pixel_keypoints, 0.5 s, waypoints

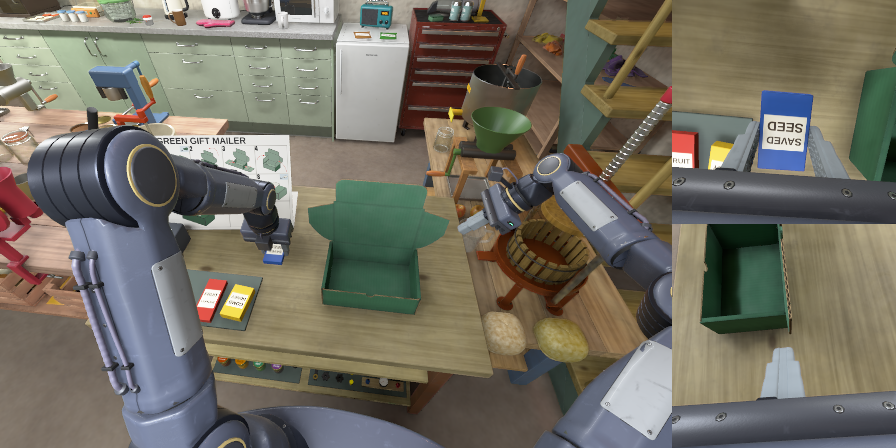R 323 11 749, -58 50 64, 13 -72 68, 0. L -159 68 783, 2 55 83, 99 8 -8, 49. Base. Head 11 47. Camera 741, 0 -69 -73

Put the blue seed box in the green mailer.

R671467500 L516498491527537492503533492
